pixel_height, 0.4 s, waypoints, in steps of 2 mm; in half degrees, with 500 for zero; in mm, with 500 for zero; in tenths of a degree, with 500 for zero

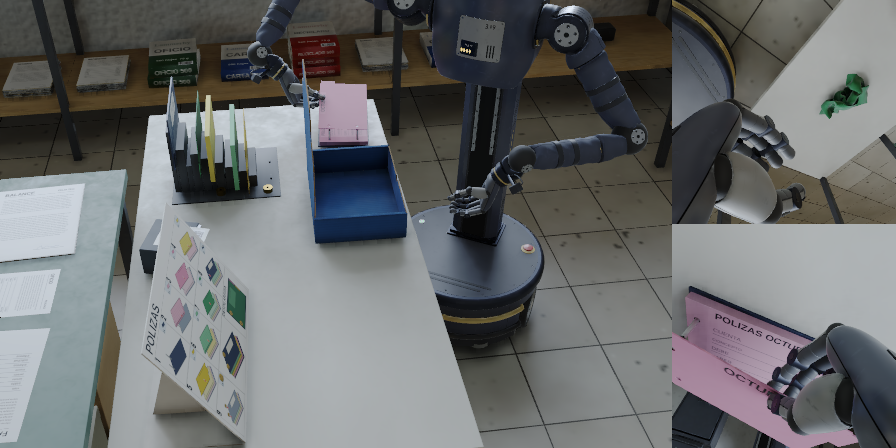R -63 1164 2066, 96 6 -28, -5 100 7, 0, tips 16 41 124, 23 52 125, 4 52 125, -12 51 121, -28 61 108. L 301 1309 1736, -97 21 9, -21 -98 2, 24, tips 15 -28 124, 21 -66 125, 4 -66 125, -12 -67 122, -28 -69 109. Base. Camera 2046, -1 62 78, 100 2 0

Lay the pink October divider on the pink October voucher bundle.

R320101436500500500500t502528486i496481491m501495497r501495497l500500500 L453203368500501500501t500500500i500500500m500500500r500500500l500500500 B500500500
